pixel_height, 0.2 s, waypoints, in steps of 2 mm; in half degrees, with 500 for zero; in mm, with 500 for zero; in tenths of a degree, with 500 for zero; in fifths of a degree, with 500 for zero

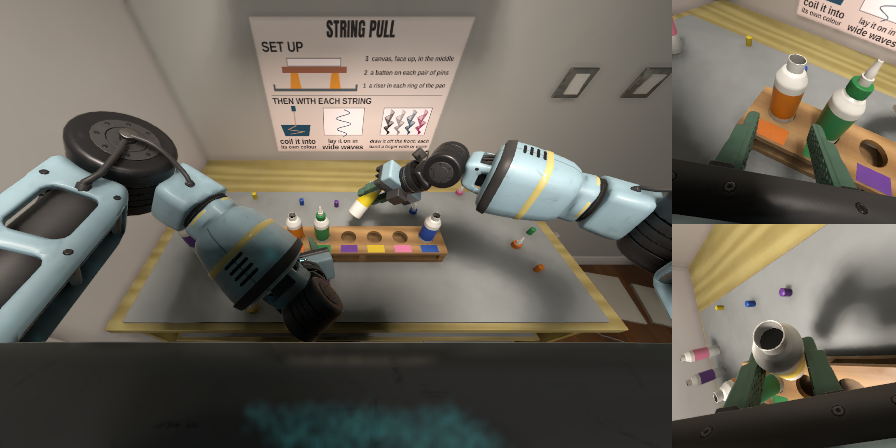R 86 409 434, -60 72 34, 77 64 1, 37. L -87 438 296, -25 46 85, 96 1 28, 50. Base. Head 0 50. Camera 1407, 0 77 64, 100 0 0

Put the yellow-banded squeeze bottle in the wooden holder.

R373203499531473480495 L298245485499500501500 B501500500
